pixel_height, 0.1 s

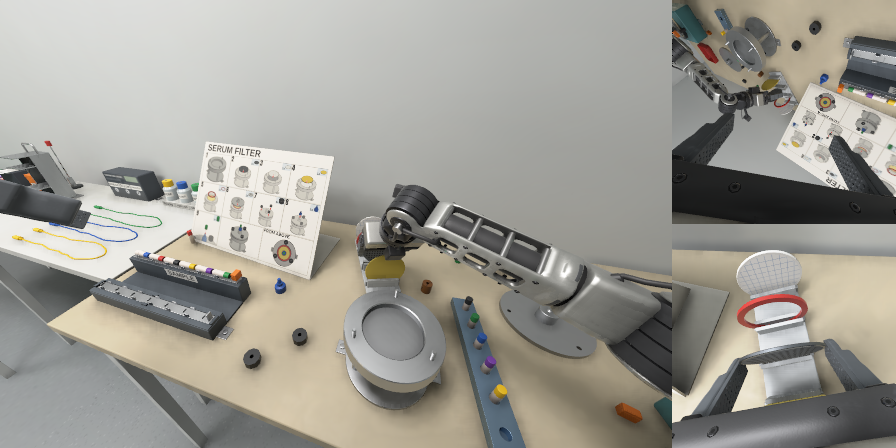R 108 333 422, -4 82 57, 100 0 6, 89. L -262 106 190, 68 61 41, -71 41 58, 110. Base. Head 19 32. Camera 406, 0 52 85, 100 0 0

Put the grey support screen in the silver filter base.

R382239108500489494497 L065213300 B500500500
